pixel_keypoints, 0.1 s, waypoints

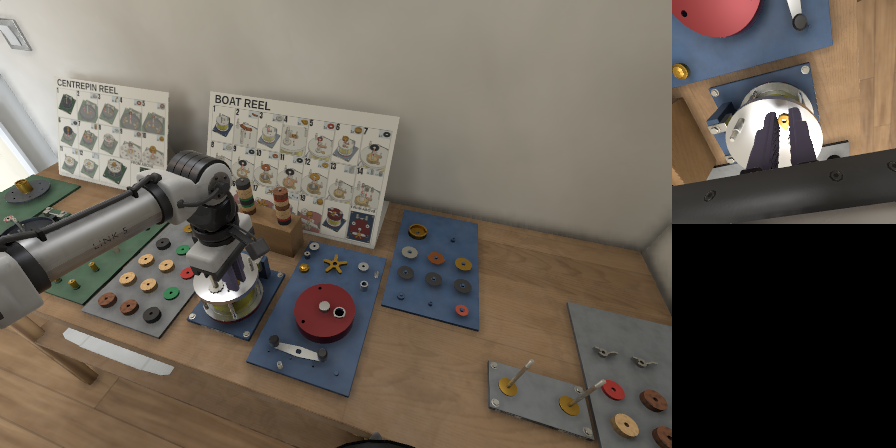R -182 102 585, 0 73 68, -33 65 -69, 12. Base. Head 18 43. Camera 602, 0 -73 -68

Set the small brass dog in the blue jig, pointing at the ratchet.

R373516506394577502387594509 B500500500 E499500
